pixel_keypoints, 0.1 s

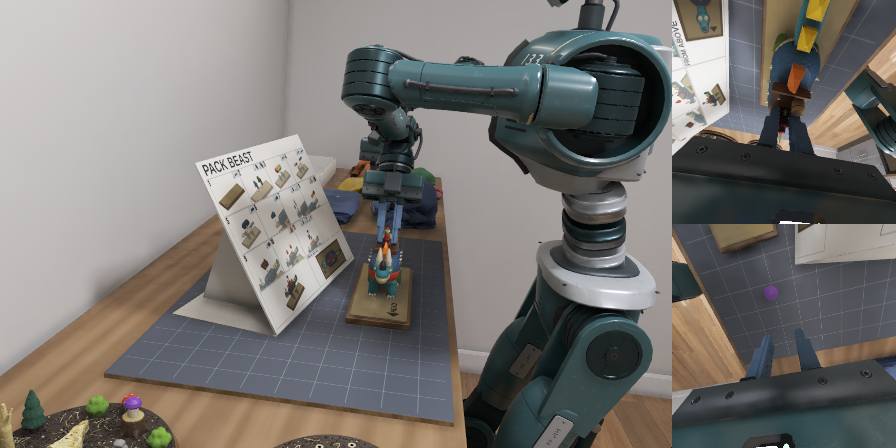R 104 -72 1411, -7 96 27, -99 -10 12, 30. L 95 25 1141, -13 97 -20, 99 11 -12, 15. Base. Camera 461, 7 -96 -28

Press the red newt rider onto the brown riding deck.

R549374500 L557424499555516500545515498 B500500500
